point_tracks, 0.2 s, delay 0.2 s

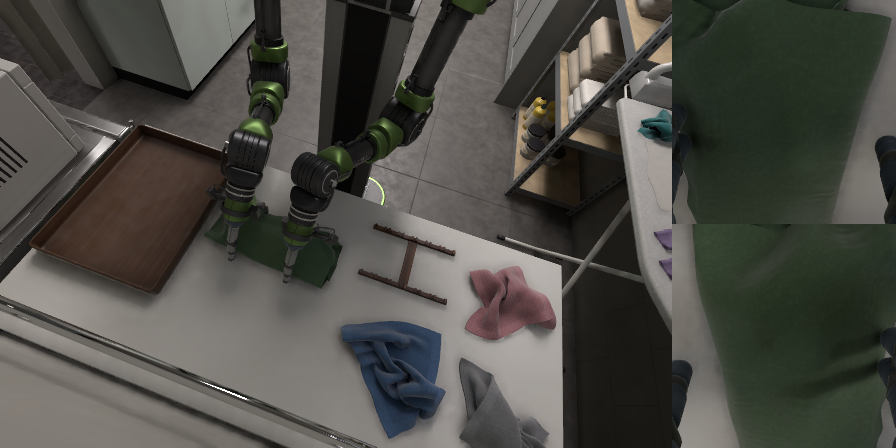R -223 17 822, -10 49 87, 37 -79 48, 126, tips 0 -75 145, 12 74 146, -12 74 147. L -89 68 807, -10 49 86, -37 79 -49, 126, tips 0 75 146, 12 -74 147, -12 -74 147. Base. Camera 1628, 9 -48 -87
0: (238.4, 204.2, 0.717)
1: (230.8, 254.1, 0.786)
2: (260.1, 207.4, 0.857)
3: (0.000, -0.075, 0.145)
4: (0.012, 0.074, 0.146)
5: (-0.012, 0.074, 0.147)
10: (299.1, 227.2, 0.703)
11: (285.7, 276.3, 0.771)
12: (310.9, 227.2, 0.843)
13: (0.000, 0.075, 0.146)
14: (0.012, -0.074, 0.147)
15: (-0.012, -0.074, 0.147)
base: (0.000, 0.000, 0.000)

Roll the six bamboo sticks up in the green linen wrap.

0: (239.7, 207.1, 0.731)
1: (232.1, 256.0, 0.799)
2: (260.9, 209.9, 0.870)
5: (-0.012, 0.074, 0.146)
10: (299.3, 229.6, 0.718)
11: (286.1, 277.6, 0.785)
12: (310.9, 229.3, 0.857)
13: (0.000, 0.074, 0.146)
15: (-0.012, -0.073, 0.147)
